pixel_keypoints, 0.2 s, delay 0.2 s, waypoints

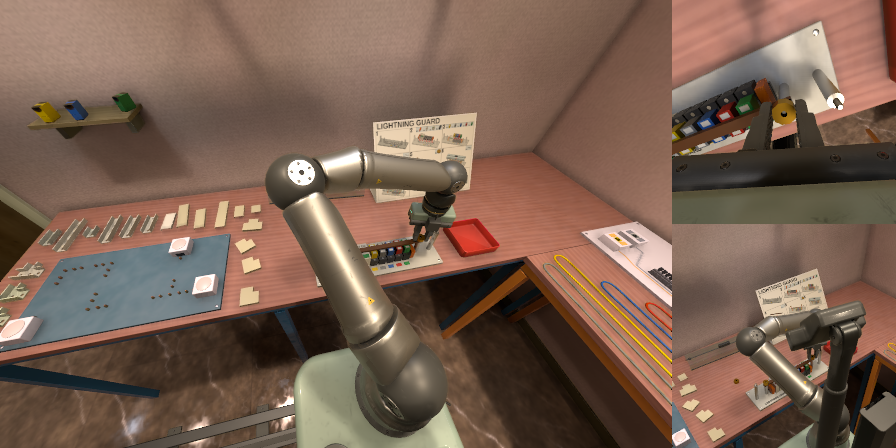R 262 39 692, 0 66 75, 99 8 -7, 23. Base. Head -12 49. Camera 632, 0 -66 -75

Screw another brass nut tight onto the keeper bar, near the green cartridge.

R596476498575514505592520492 B500500500 E500500
